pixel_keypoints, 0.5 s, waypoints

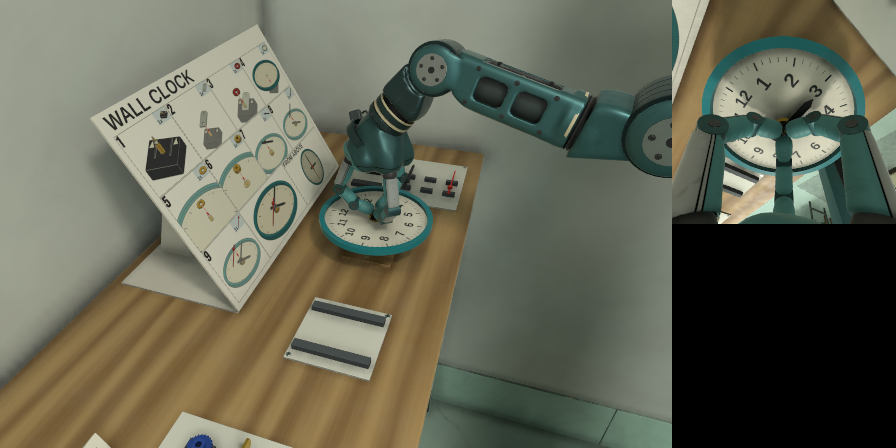R 62 -15 773, 1 81 58, 98 11 -17, 7, tips 0 -12 136, 10 6 136, -11 6 136. Base. Camera 1354, -2 -81 -58

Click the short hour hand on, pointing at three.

R542378499528481500550484498t500496500i504502500m496502500 B500500500
